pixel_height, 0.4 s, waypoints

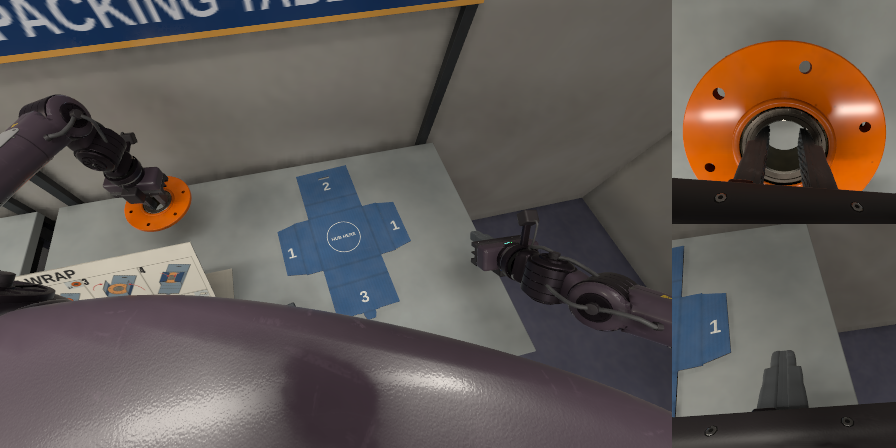R 326 619 293, -11 71 70, 99 0 15, 0. L -445 642 395, 0 100 3, 100 0 8, 25. Base. Head 12 62. Camera 772, 0 88 47, 100 0 0

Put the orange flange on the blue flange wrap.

R476236154500500500500 L158201139500500501535 B504493500
